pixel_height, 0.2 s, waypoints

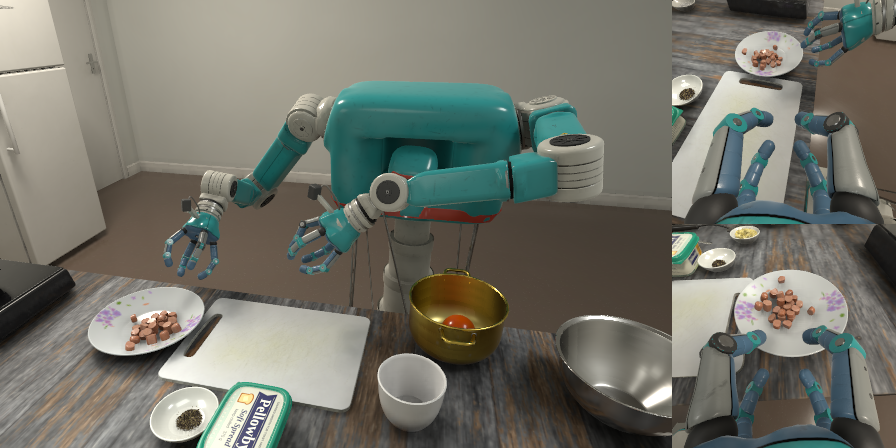R -323 479 796, -21 58 -78, -57 58 58, 55, tips 0 -34 123, 35 0 123, 0 35 123, -34 0 124. L -69 408 719, -79 62 2, -42 -57 71, 36, tips 0 25 123, 25 0 123, 0 -24 123, -25 0 123. Camera 551, 0 43 90, 100 0 0

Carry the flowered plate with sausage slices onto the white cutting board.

R184273058500500500491t500503500i497500499m500497499r503500499 L299255143500500500501t500501500i500500500m500499500r500500500
